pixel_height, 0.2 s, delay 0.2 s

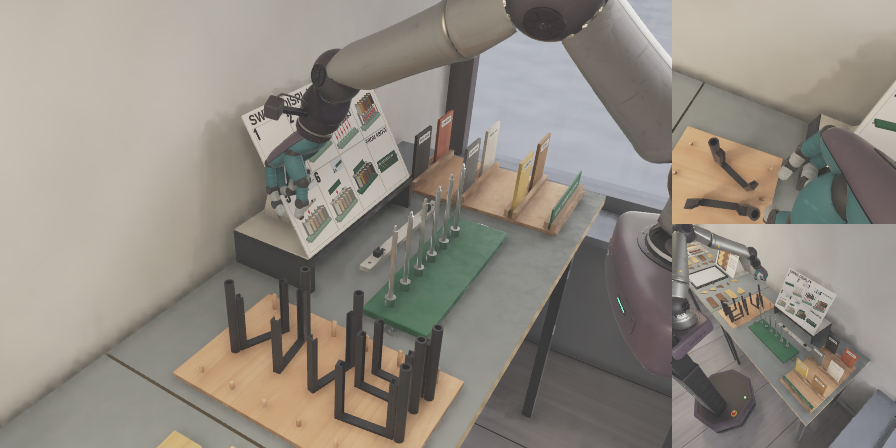R -69 517 873, 7 94 -33, -70 28 66, 17, tips 15 24 124, 16 69 126, 6 43 74, -10 40 66, -22 39 60. Base. Camera 773, 1 53 85, 100 -1 0

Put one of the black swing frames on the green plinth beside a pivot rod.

R272223241521420517499t500500500i500500500m500500500r500500499l500500500 B500500500
